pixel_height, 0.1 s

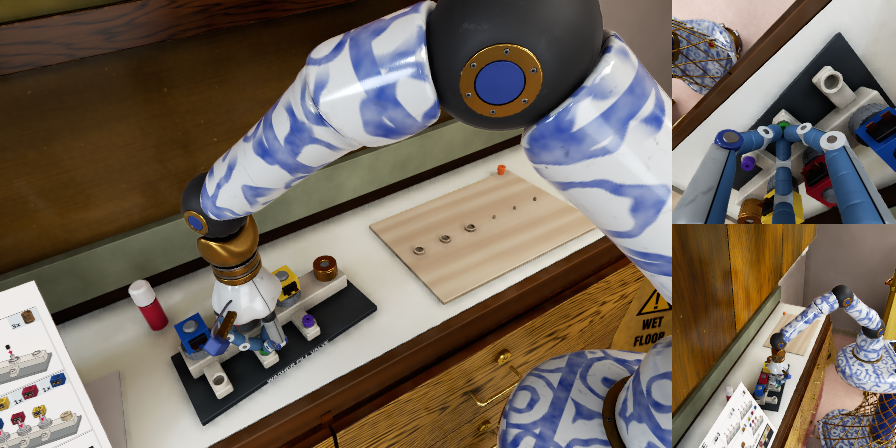R -156 503 372, 0 100 0, -75 0 66, 3, tips 0 -11 144, 7 4 144, -8 4 144. Base. Camera 562, -6 62 78, 100 9 0

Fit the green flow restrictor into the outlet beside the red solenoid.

R262337067500500500518t500492502i509506503m492506502 B500500500
